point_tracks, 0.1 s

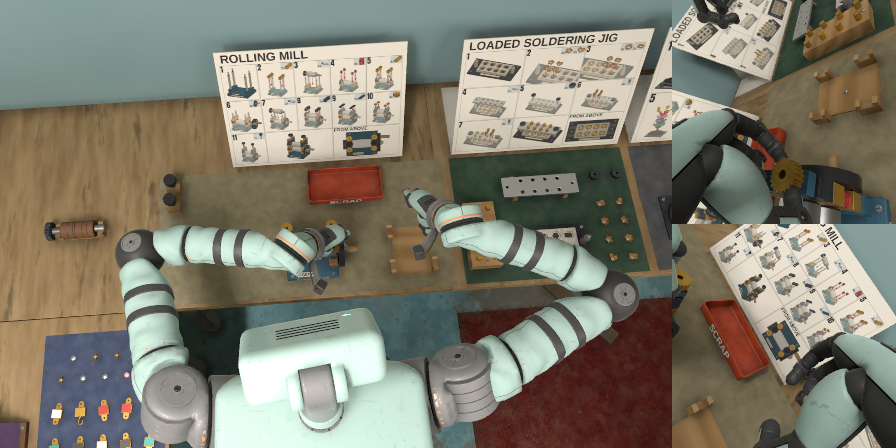R 163 -15 1225, 0 33 94, -43 -85 30, 23, tips 13 15 90, 13 64 92, 5 37 62. L -7 51 1275, -1 32 95, -70 67 -23, 10, tips 13 -23 91, 17 -53 92, 6 -38 52. Base. Camera 1364, 1 -32 -95
0: (422.9, 193.4, 1.111)
1: (419.7, 224.4, 1.218)
2: (409.9, 206.6, 1.231)
3: (0.013, 0.015, 0.090)
4: (0.013, 0.064, 0.092)
5: (0.005, 0.037, 0.062)
10: (331.9, 229.6, 1.161)
11: (326.9, 252.0, 1.271)
12: (336.8, 242.4, 1.278)
13: (0.013, -0.023, 0.091)
14: (0.017, -0.053, 0.092)
15: (0.006, -0.038, 0.052)
base: (0.000, 0.000, 0.000)

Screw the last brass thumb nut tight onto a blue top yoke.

0: (423.0, 193.3, 1.111)
1: (419.8, 224.3, 1.218)
2: (410.0, 206.6, 1.231)
4: (0.014, 0.064, 0.092)
5: (0.005, 0.037, 0.061)
10: (332.6, 229.5, 1.162)
11: (328.3, 249.3, 1.274)
12: (336.5, 245.0, 1.277)
13: (0.017, -0.044, 0.079)
14: (0.019, -0.033, 0.078)
